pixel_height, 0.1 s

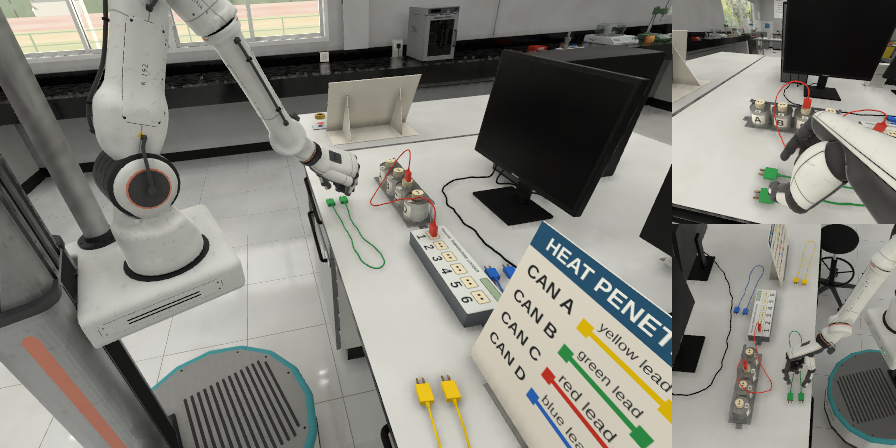R -15 505 974, -6 86 50, 100 3 7, 24, tips 21 35 177, 21 98 178, 9 61 105, -14 57 94, -30 56 85. Camera 590, -2 56 83, 100 4 0

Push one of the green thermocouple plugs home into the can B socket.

R330187074495483498499t500500500i500499500m500500499r500500499l500500499
